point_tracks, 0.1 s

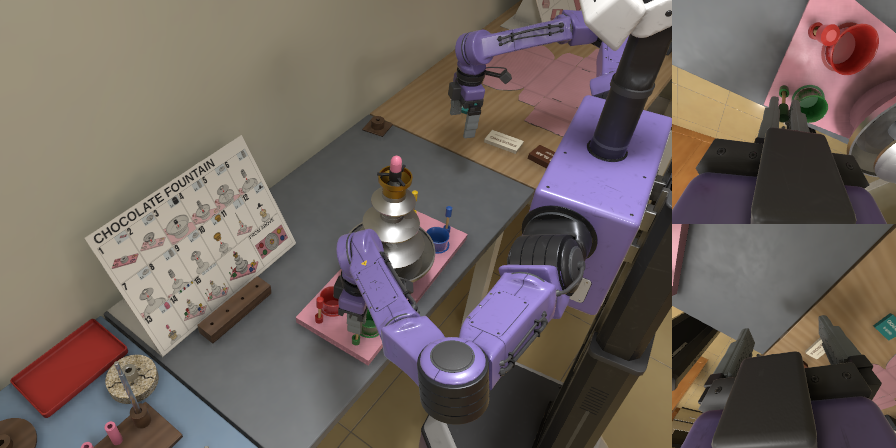R 329 -266 1606, 0 71 70, -20 -69 70, 94. L 42 200 1252, -1 71 71, 35 -66 67, 17. Base. Camera 1116, 0 -71 -71
0: (468.5, 80.2, 1.521)
1: (469.2, 133.4, 1.567)
2: (454.2, 108.2, 1.646)
10: (357.9, 283.9, 1.167)
11: (358.6, 314.9, 1.264)
12: (352.7, 328.7, 1.240)
base: (0.000, 0.000, 0.000)

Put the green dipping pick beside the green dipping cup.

0: (468.4, 80.1, 1.521)
1: (469.1, 133.3, 1.566)
2: (454.1, 108.1, 1.646)
10: (358.0, 283.9, 1.167)
11: (359.7, 312.4, 1.268)
12: (351.7, 331.2, 1.235)
